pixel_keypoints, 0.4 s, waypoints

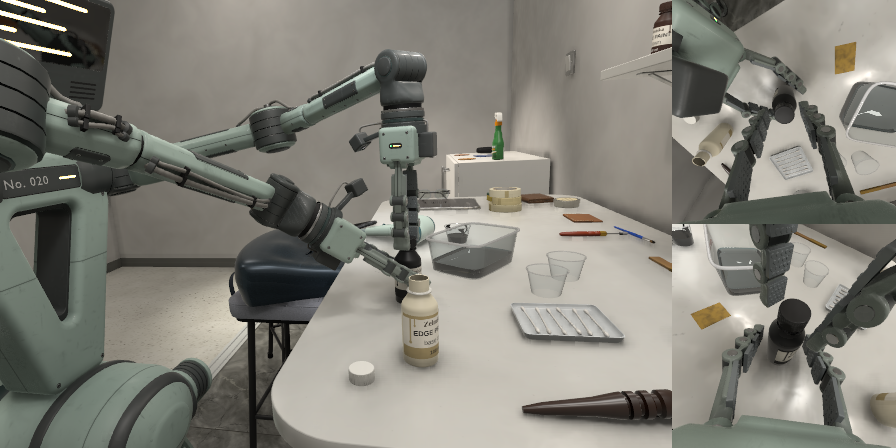R 116 82 659, 83 47 30, 24 19 -95, 60. L 111 14 645, 7 98 20, 42 -21 88, 46. Camera 267, -6 -98 -21

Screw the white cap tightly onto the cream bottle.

R498518488550557498572582483 L566384496570494503567508489
